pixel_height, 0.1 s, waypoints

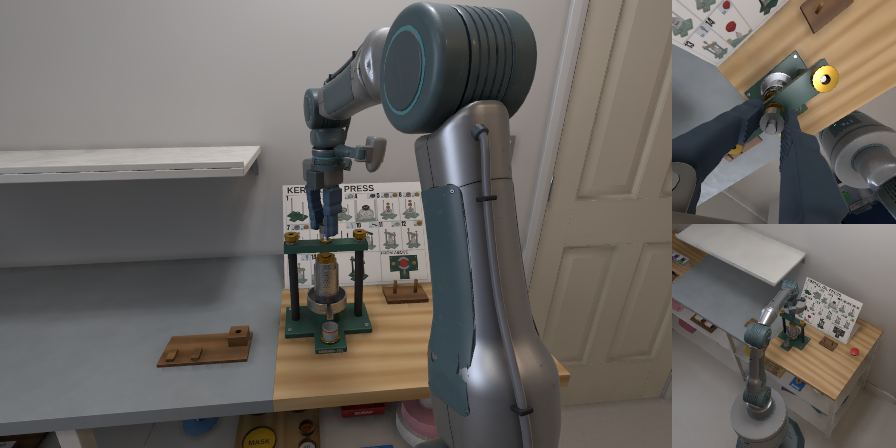R -16 273 703, 1 100 1, 66 0 -75, 26. Base. Camera 515, 0 35 94, 100 1 0

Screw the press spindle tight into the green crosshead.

R327229242500535501491 B500501500
